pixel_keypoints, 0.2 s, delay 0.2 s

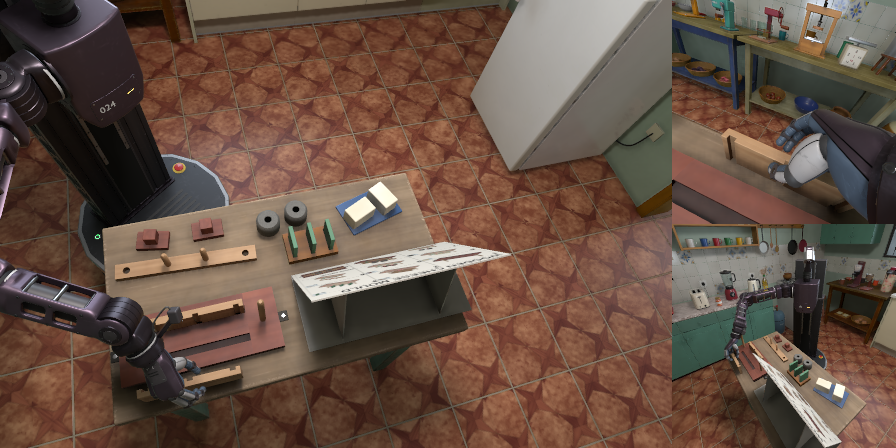R -267 299 857, 34 33 88, 25 87 -42, 24, tips 13 23 103, 20 59 105, 5 59 104, -8 34 55, -18 33 50. Base. Camera 986, 11 -45 -88

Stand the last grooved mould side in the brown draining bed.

R318730513361722507362742515t501514496i499491499m500490498r500500499l500500500 B500500500
